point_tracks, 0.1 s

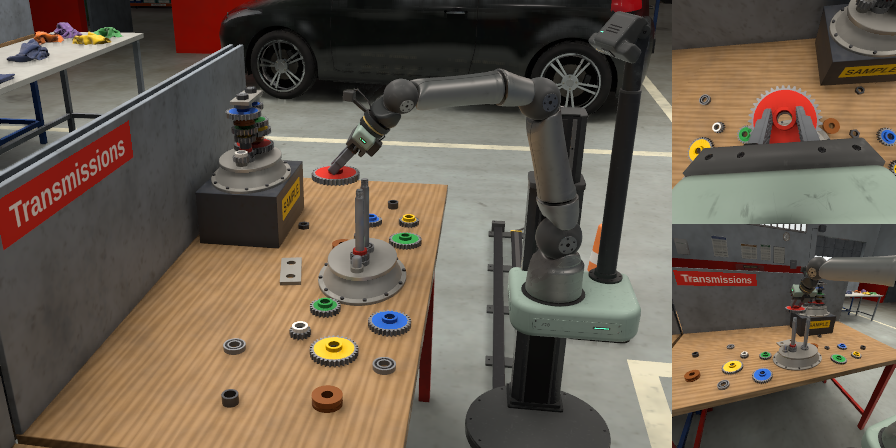R 0 -135 1779, -65 66 39, 16 -38 91, 33. Camera 863, -2 -92 -39
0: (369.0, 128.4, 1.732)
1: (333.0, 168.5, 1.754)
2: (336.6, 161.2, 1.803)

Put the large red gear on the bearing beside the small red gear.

0: (388.2, 121.9, 1.748)
1: (352.3, 160.5, 1.778)
2: (355.3, 154.8, 1.817)
